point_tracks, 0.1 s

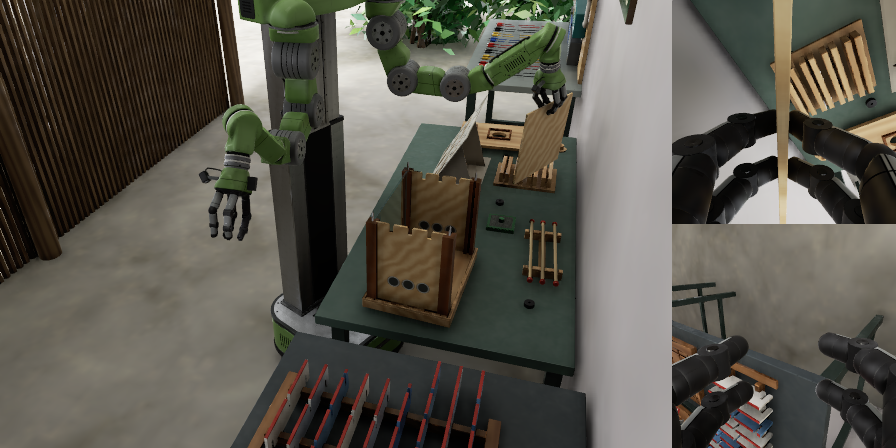R -249 21 1352, -13 99 -2, 24 5 97, 46, tips 18 -31 147, 18 31 147, -18 31 147, -18 -31 147. L 697 -380 1921, 25 68 69, -67 -40 63, 0, tips 18 7 146, 18 -8 146, -18 -8 146, -18 7 146. Base. Camera 1085, -4 -84 -54
0: (233.8, 180.3, 1.355)
1: (220.7, 231.4, 1.320)
2: (232.8, 232.5, 1.384)
3: (0.018, -0.031, 0.147)
4: (0.018, 0.031, 0.147)
5: (-0.018, 0.031, 0.147)
6: (-0.018, -0.031, 0.147)
10: (548.8, 75.2, 1.838)
11: (545.8, 105.7, 1.927)
12: (551.3, 107.4, 1.915)
13: (0.018, 0.007, 0.146)
14: (0.018, -0.008, 0.146)
15: (-0.018, -0.008, 0.146)
16: (-0.018, 0.007, 0.146)
base: (0.000, 0.000, 0.000)

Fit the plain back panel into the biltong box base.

0: (233.7, 180.3, 1.355)
1: (220.6, 231.4, 1.320)
2: (232.7, 232.6, 1.384)
10: (544.5, 74.7, 1.792)
11: (543.5, 106.4, 1.878)
12: (548.4, 108.5, 1.864)
13: (0.018, -0.024, 0.125)
14: (0.018, 0.034, 0.113)
15: (-0.018, 0.035, 0.114)
16: (-0.018, -0.032, 0.115)
